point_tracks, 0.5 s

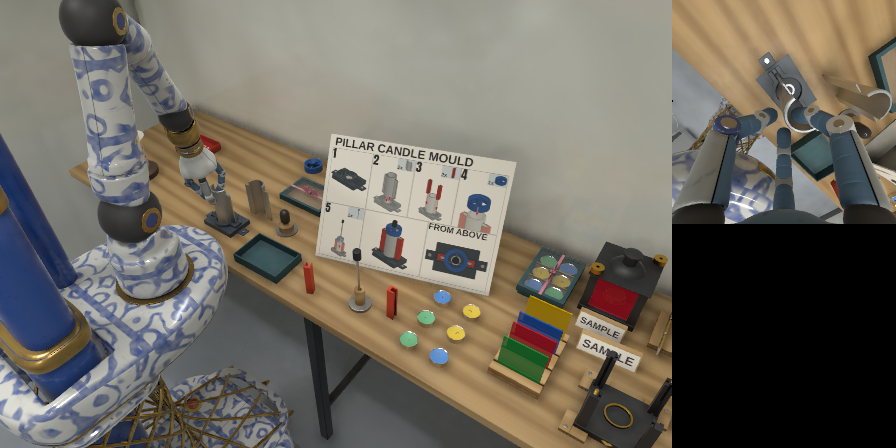R -316 -73 1304, 13 66 74, 97 8 -25, 19, tips 0 -17 147, 16 9 146, -15 8 146. Base. Camera 885, -5 -76 -65
0: (194.9, 158.7, 1.215)
1: (203.7, 193.6, 1.308)
2: (217.7, 194.6, 1.299)
3: (0.000, -0.017, 0.147)
4: (0.016, 0.009, 0.146)
5: (-0.015, 0.008, 0.146)
base: (0.000, 0.000, 0.000)

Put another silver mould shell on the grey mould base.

0: (193.0, 151.9, 1.203)
1: (202.1, 187.6, 1.296)
2: (216.2, 188.7, 1.287)
